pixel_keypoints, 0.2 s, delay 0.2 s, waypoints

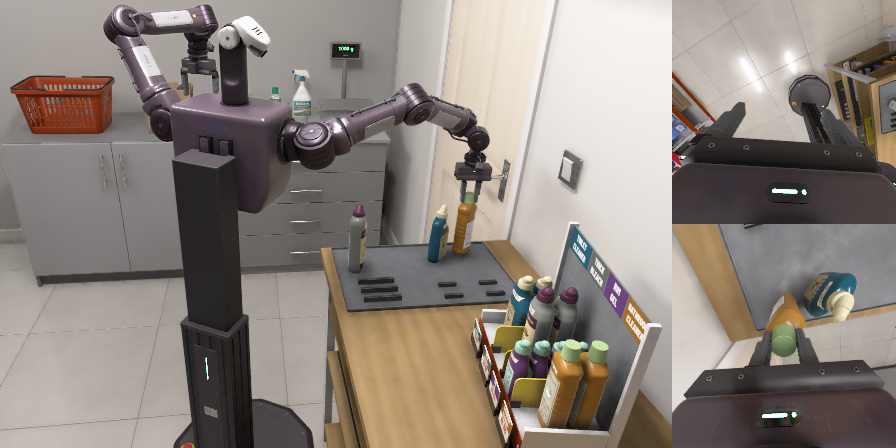R 445 -85 1832, -3 89 45, -100 -2 -3, 33. L -472 -455 1913, -4 89 45, 93 20 -31, 110. Base. Camera 959, 3 -89 -45

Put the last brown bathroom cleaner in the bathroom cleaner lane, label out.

R642406441643460444630459442 L361253500381308500350302500 B500500500
